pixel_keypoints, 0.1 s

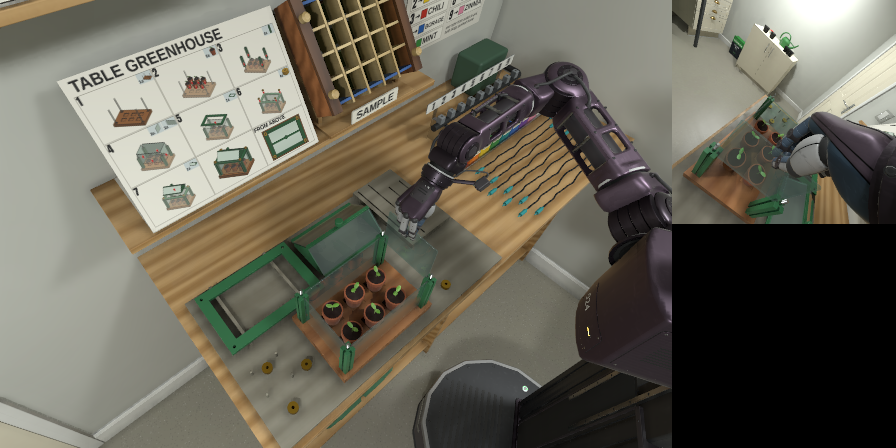R 160 17 844, -5 66 75, -73 48 -48, 0, tips 13 35 105, 20 46 106, 5 45 105, -8 33 51, -16 31 48. Base. Camera 926, 2 -60 -80

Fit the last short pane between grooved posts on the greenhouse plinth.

R588450500578508500572514500t502519492i498491496m499491496r500500500l501500500 B500500500
